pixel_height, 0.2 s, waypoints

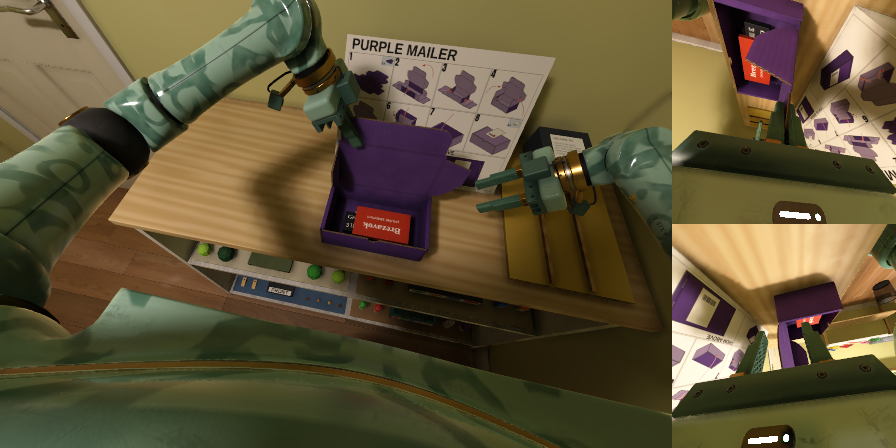R 300 448 310, -70 70 14, -20 0 -98, 48. L 38 363 380, 49 86 -11, 21 0 98, 3. Base. Camera 571, 0 88 48, 100 0 0

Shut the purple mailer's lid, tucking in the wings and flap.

R483180125504501518500 L355138208500500500497 B500500500
